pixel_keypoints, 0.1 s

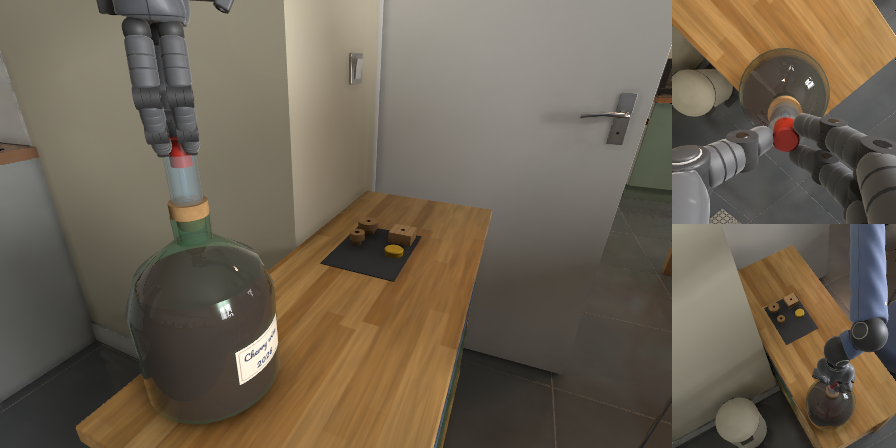R -187 -105 432, 0 92 40, 31 38 -87, 15, tips 0 -21 177, 15 17 178, -15 16 178. Base. Camera 1171, 0 -91 -41

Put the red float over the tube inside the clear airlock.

R320191500341362496339369505t500501500i500497500m500499500 B500500500
